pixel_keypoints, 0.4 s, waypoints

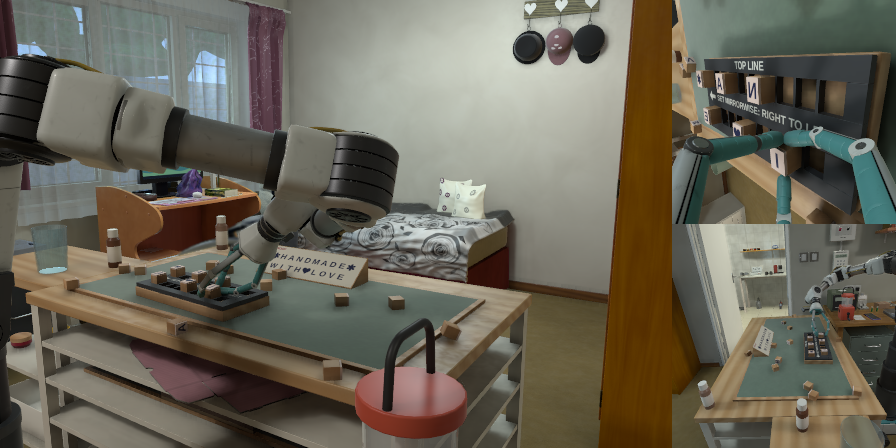R -250 137 1199, -59 60 53, 18 75 -64, 25, tips 0 -7 199, 6 3 200, -38 22 202. Base. Camera 398, 0 -99 -17

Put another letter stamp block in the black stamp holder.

R414532493385570491386592495t500501500i497500499m500500500
